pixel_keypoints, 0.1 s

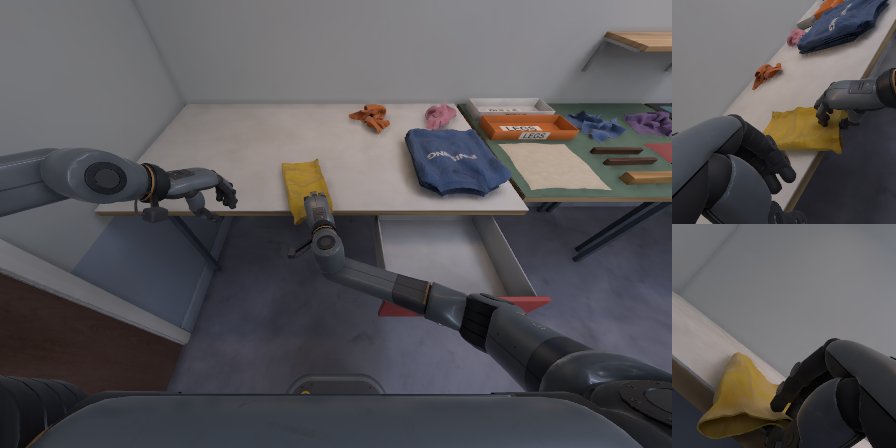R -76 -46 722, -14 -6 99, -14 -99 -8, 13, tips 17 32 123, 25 62 124, 6 63 124, -14 61 121. L -260 -34 522, 6 54 84, -50 75 -44, 26, tips 17 -25 123, 25 -68 125, 6 -68 124, -14 -68 121. Base. Head 0 52. Camera 1358, 0 -62 -78

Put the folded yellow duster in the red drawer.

R477478500476482500474473501t504531486i499482493m500491496r500498500 L355419500377490497394464503t500500501i500501500m500499499r500500500 B500500500 E501500
